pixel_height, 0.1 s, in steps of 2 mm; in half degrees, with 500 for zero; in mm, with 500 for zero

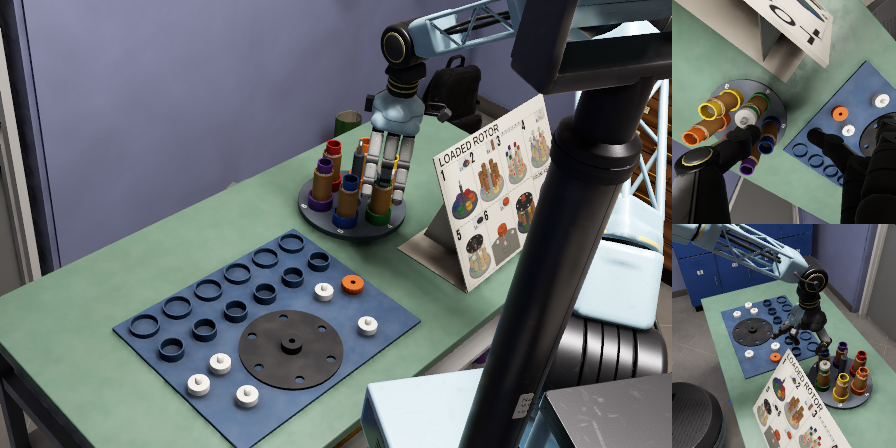R 204 932 1376, 0 100 1, -17 1 -99, 62, tips 0 -44 175, 30 120 161, 0 42 178, -30 119 162. Camera 2007, 6 62 78, 99 -10 0

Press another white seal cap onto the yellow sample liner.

R385184531498495500503t500498500i500504496m500501500r500505496
